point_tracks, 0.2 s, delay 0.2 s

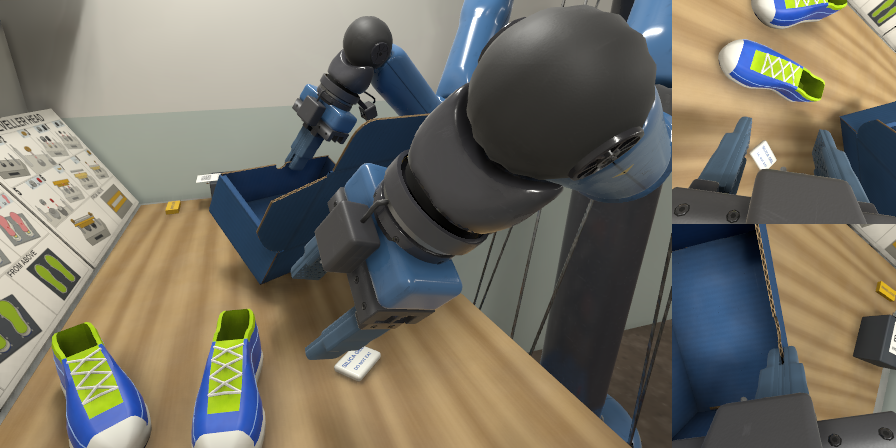R -70 -110 698, -53 74 42, -63 -67 39, 3. L -14 68 328, -51 57 64, -22 -81 54, 60. Base. Camera 322, -3 -93 -35
0: (331.1, 101.3, 0.647)
1: (298.9, 164.2, 0.693)
2: (291.4, 156.3, 0.702)
10: (410.3, 222.5, 0.251)
11: (309.0, 262.8, 0.349)
12: (328.4, 352.6, 0.306)
base: (0.000, 0.000, 0.000)

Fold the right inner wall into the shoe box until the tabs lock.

0: (314.7, 109.5, 0.655)
1: (294.7, 175.7, 0.703)
2: (291.4, 170.3, 0.718)
10: (380.8, 245.9, 0.223)
11: (286.5, 277.2, 0.326)
12: (305.1, 377.3, 0.286)
